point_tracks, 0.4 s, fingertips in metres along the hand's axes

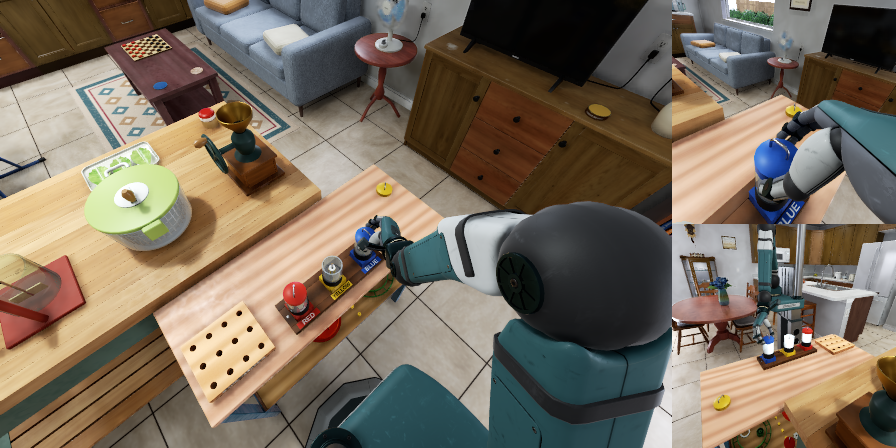R 84 34 774, -49 23 84, 45 -76 47, 55, tips 14 12 124, 24 82 126, 7 82 125. Base. Head 50 57. Camera 805, 0 -54 -84
0: (395.2, 225.8, 0.673)
1: (360.2, 246.6, 0.757)
2: (371.1, 224.9, 0.792)
3 thumb: (0.014, 0.012, 0.124)
4 index: (0.024, 0.082, 0.126)
5 middle: (0.007, 0.082, 0.125)
base: (0.000, 0.000, 0.000)
head: (0.872, 0.995)

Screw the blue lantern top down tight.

0: (372.7, 210.3, 0.672)
1: (367.3, 248.6, 0.753)
2: (362.1, 222.4, 0.795)
3 thumb: (0.015, 0.009, 0.124)
4 index: (0.024, 0.085, 0.126)
5 middle: (0.007, 0.085, 0.125)
